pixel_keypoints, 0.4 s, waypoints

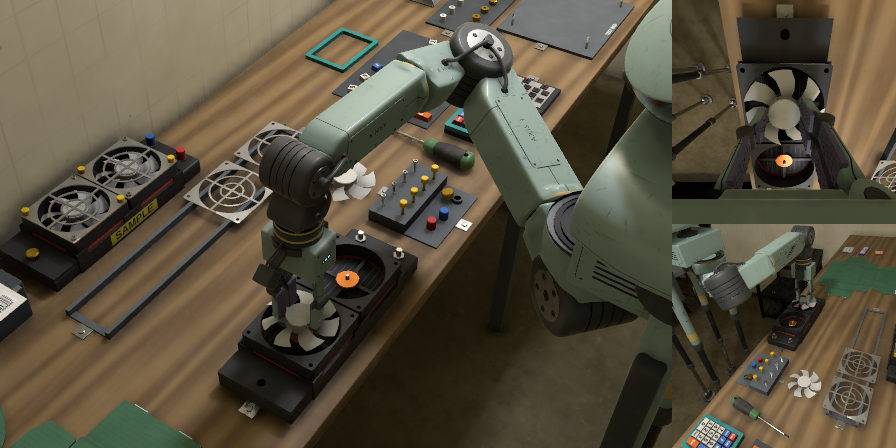R -49 116 1238, -1 73 69, -84 -38 39, 40. Base. Camera 1025, 1 -73 -68

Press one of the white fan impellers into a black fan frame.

R462534503479637504449615501 B500500500
